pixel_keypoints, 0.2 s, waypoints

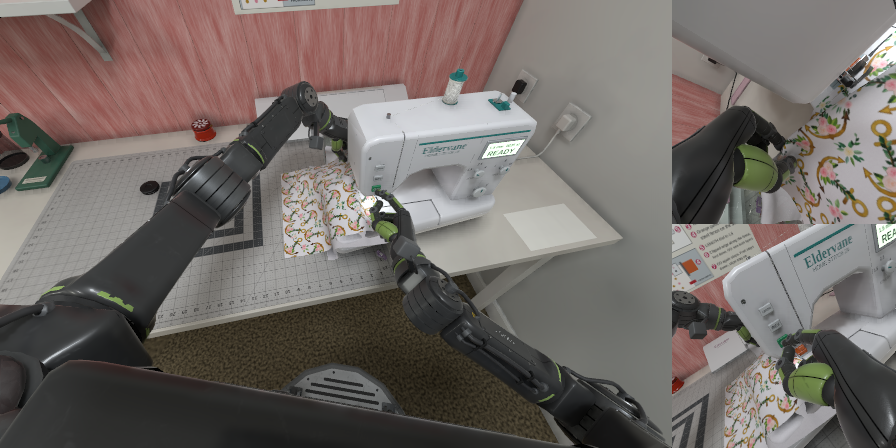R 60 -12 539, -70 -23 68, 59 -72 37, 0, tips 32 78 95, 29 110 121, 5 40 64, -10 37 59, -22 37 55. L 27 -190 742, 1 43 90, -98 18 -7, 0, tips 19 -45 122, 18 -59 124, 6 -45 62, -10 -43 56, -22 -42 51. Base. Head 8 53. Camera 580, 0 -60 -80

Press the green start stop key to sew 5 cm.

R579506509t500500500i500500500m500500500r500500500l500500500 L510352499505401500512399500t499483492i502519492m500501501r500500500l501501501 B500500500 E499500
